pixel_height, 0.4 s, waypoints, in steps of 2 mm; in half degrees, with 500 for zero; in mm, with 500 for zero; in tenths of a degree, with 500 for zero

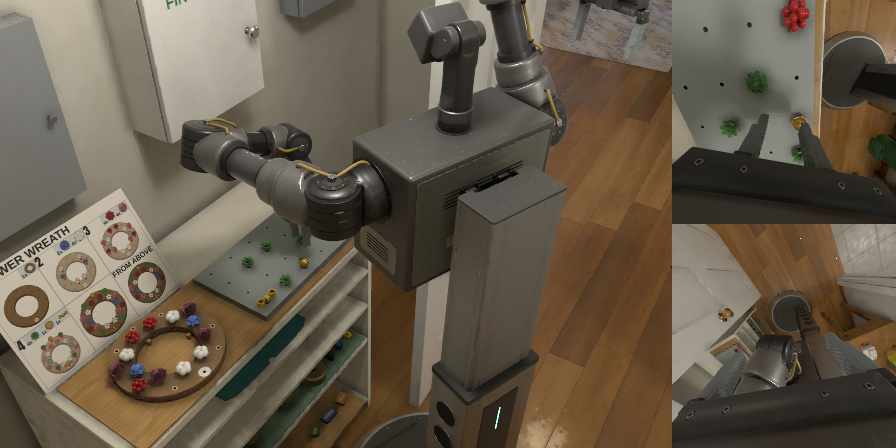R 525 545 1266, -10 99 -4, 61 3 -79, 110. L -125 1089 1333, 0 100 -1, 61 0 -79, 43. Base. Camera 2031, -2 62 79, 100 3 0

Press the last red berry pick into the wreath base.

R602042743 L336220461501500500500 B500500500
